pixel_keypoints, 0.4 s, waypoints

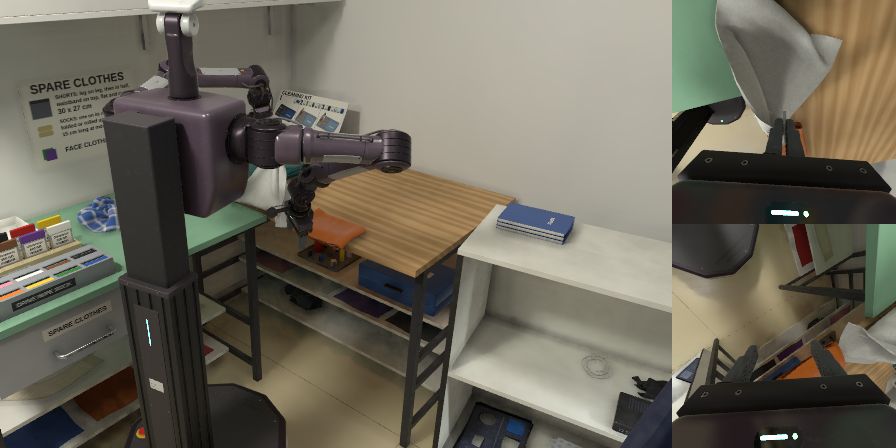R -127 38 1771, -13 63 76, -46 -72 52, 76. L -226 -251 2019, 21 93 31, 83 -34 45, 4. Base. Camera 1661, 2 -90 -43

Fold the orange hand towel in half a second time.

R463491500465535512457500504 L429347500438395499435396501 B500500500
